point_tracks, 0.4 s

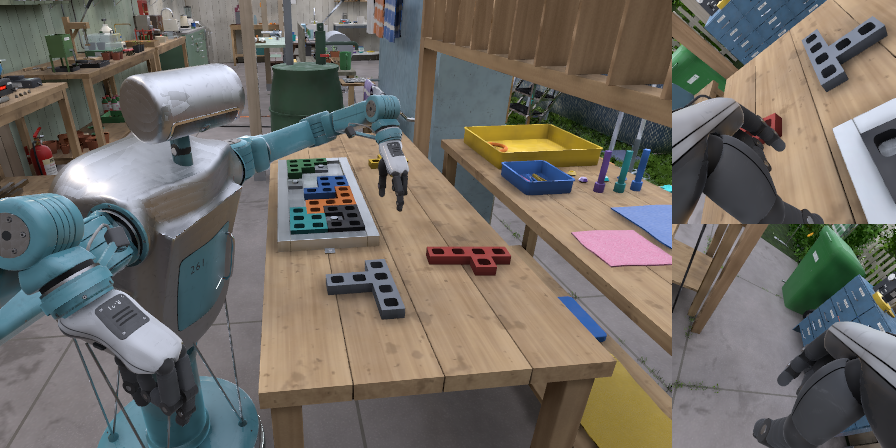R -188 194 490, 1 90 44, 89 19 -40, 25, tips 15 19 124, 15 75 126, 6 43 74. L 134 -62 1115, -3 89 45, -39 -43 81, 50, tips 15 -2 124, 15 -91 125, 7 -44 74. Base. Camera 1380, -1 -90 -44
0: (138.8, 313.1, 0.437)
1: (145.5, 396.2, 0.500)
2: (176.6, 411.0, 0.481)
3: (0.015, 0.019, 0.124)
4: (0.015, 0.075, 0.126)
5: (0.006, 0.043, 0.074)
10: (394.2, 150.7, 1.061)
11: (383.0, 192.5, 1.143)
12: (396.9, 203.5, 1.087)
13: (0.015, -0.002, 0.124)
14: (0.015, -0.091, 0.125)
15: (0.007, -0.044, 0.074)
base: (0.000, 0.000, 0.000)

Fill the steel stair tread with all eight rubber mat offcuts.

0: (138.8, 313.0, 0.437)
1: (145.5, 396.0, 0.499)
2: (176.7, 410.8, 0.481)
10: (421.4, 158.7, 1.012)
11: (403.6, 203.8, 1.085)
12: (429.3, 212.1, 1.046)
13: (0.015, -0.003, 0.124)
14: (0.015, -0.090, 0.125)
